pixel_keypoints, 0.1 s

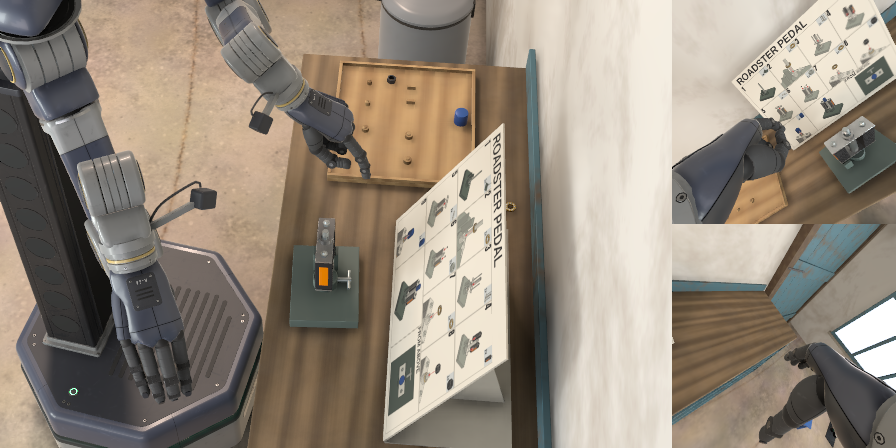R -210 159 1408, -1 61 79, 35 74 -57, 96, tips 15 -12 123, 21 106 124, 4 106 125, -13 107 122, -28 104 102. L -14 -95 1757, -1 63 78, -99 -10 6, 0, tips 33 -78 94, 29 -110 121, 5 -40 64, -10 -37 59, -22 -37 55. Base. Camera 1524, 1 -61 -79

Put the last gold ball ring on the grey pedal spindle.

R322608500321633500346744500 L499300521492378520505381520t500499500i500500500m500500500r500500501l501500501 B500500500
